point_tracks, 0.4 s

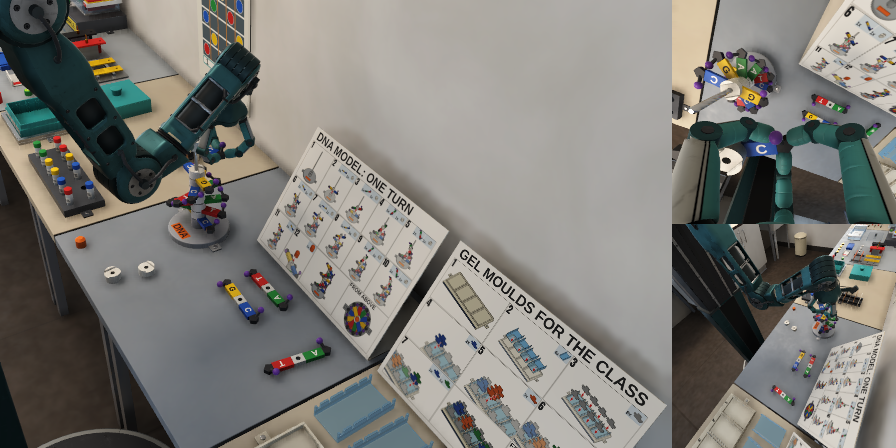R -231 -136 1393, -9 79 61, 52 56 -65, 19, tips 0 -20 136, 11 6 136, -18 10 136. Base. Camera 1016, 8 -79 -61
0: (220.6, 103.4, 1.320)
1: (217.2, 151.6, 1.406)
2: (225.1, 161.0, 1.381)
3: (0.000, -0.020, 0.136)
4: (0.011, 0.006, 0.136)
5: (-0.018, 0.010, 0.136)
base: (0.000, 0.000, 0.000)

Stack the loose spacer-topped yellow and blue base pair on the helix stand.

0: (220.1, 82.3, 1.351)
1: (218.1, 132.1, 1.432)
2: (223.1, 137.6, 1.417)
3: (0.000, -0.016, 0.134)
4: (0.005, 0.003, 0.132)
5: (-0.010, 0.008, 0.132)
